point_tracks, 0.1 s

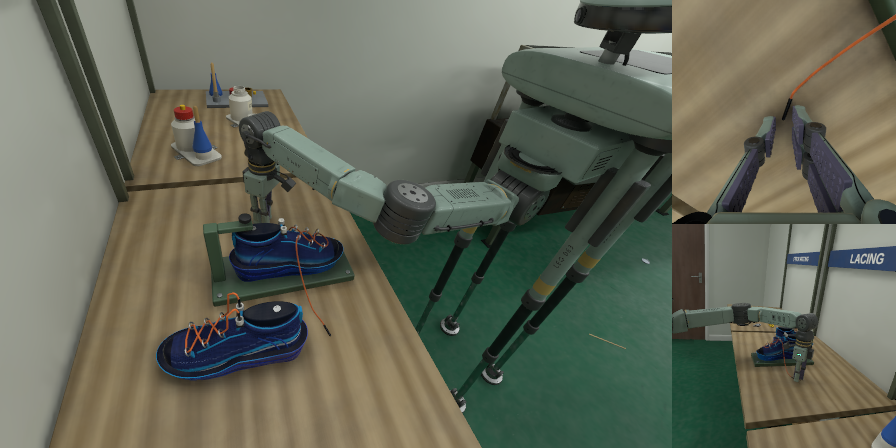R -192 -20 870, -10 76 64, -35 57 -74, 19. Base. Camera 577, 10 -77 -64
0: (261.7, 177.5, 0.793)
1: (267.2, 211.5, 0.884)
2: (259.7, 219.6, 0.855)
base: (0.000, 0.000, 0.000)

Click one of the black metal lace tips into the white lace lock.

0: (261.7, 177.4, 0.793)
1: (267.7, 211.0, 0.886)
2: (259.3, 220.1, 0.853)
